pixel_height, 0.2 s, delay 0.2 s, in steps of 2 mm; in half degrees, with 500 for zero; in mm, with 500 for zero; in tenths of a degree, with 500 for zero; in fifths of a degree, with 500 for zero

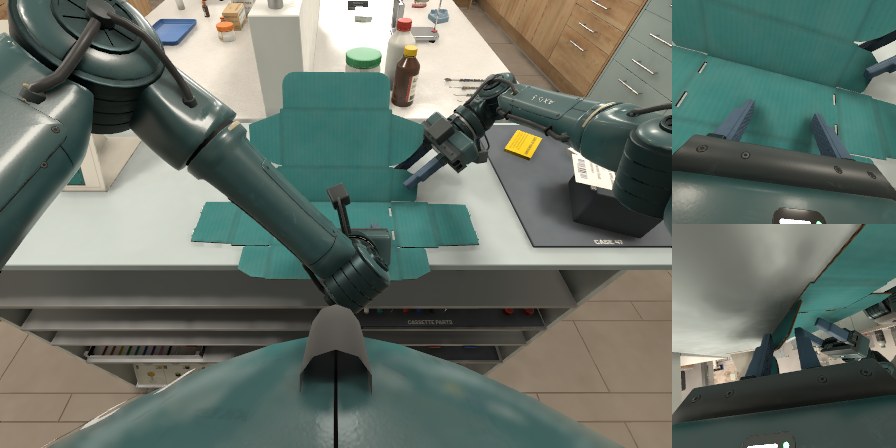R 133 398 457, -74 60 -31, 39 0 -92, 30. L 22 431 350, 0 59 81, 100 0 0, 80. Base. Head 0 50. Camera 1348, 0 76 65, 100 0 0

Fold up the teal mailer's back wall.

R421158487500531502496 L346235451495500500500 B500500500
